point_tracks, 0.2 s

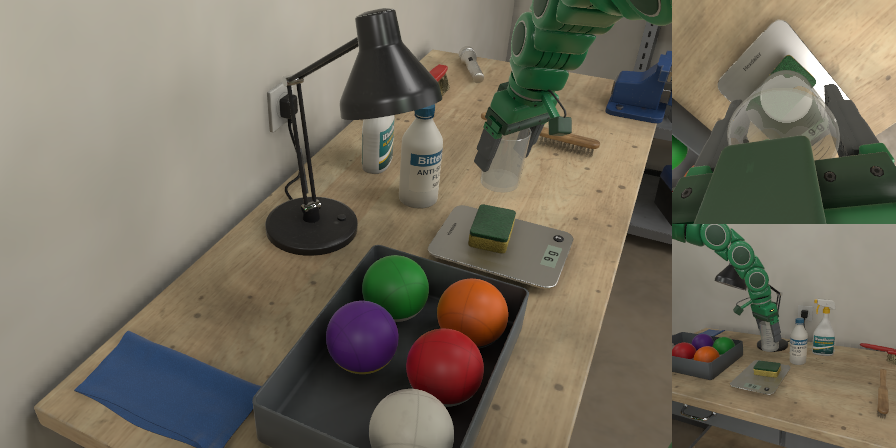R 274 -114 1076, -12 66 74, 86 -30 40, 75. Camera 703, -1 -82 -58
0: (526.4, 94.2, 0.987)
1: (479.7, 160.7, 1.057)
2: (523.6, 146.0, 1.095)

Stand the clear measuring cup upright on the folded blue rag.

0: (530.4, 103.4, 0.939)
1: (482.9, 173.7, 1.006)
2: (525.7, 157.2, 1.046)
